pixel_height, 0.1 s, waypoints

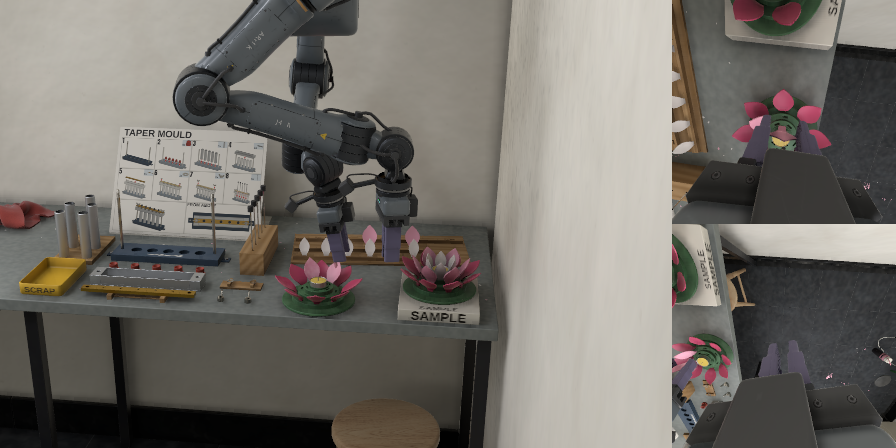R 112 656 1571, 0 100 0, 12 0 -99, 15. L 19 769 1848, 20 98 6, -18 9 -98, 37. Base. Camera 898, 0 36 93, 100 -1 0

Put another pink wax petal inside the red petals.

R390252242500501500500 L340251129500498500496 B501500500
